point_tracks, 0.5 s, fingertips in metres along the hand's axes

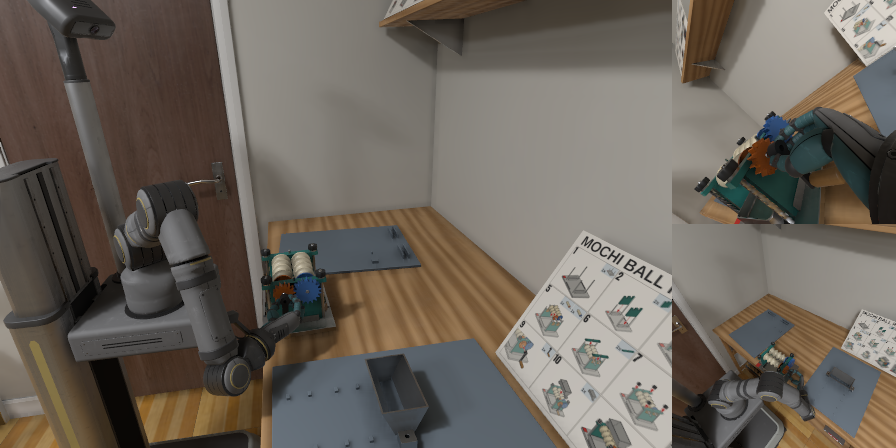R -112 169 862, -15 -39 91, 99 -10 12, 11, tips 11 27 104, 19 53 105, 2 49 104. Base. Camera 1391, -5 -93 -37
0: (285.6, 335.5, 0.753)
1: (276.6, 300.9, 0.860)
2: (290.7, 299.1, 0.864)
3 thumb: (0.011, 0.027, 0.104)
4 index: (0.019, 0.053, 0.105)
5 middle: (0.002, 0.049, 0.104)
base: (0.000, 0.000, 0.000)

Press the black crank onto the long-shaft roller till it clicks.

0: (285.6, 331.8, 0.764)
1: (279.1, 297.8, 0.872)
2: (288.2, 296.7, 0.875)
3 thumb: (0.015, 0.053, 0.092)
4 index: (0.017, 0.038, 0.099)
5 middle: (0.004, 0.036, 0.096)
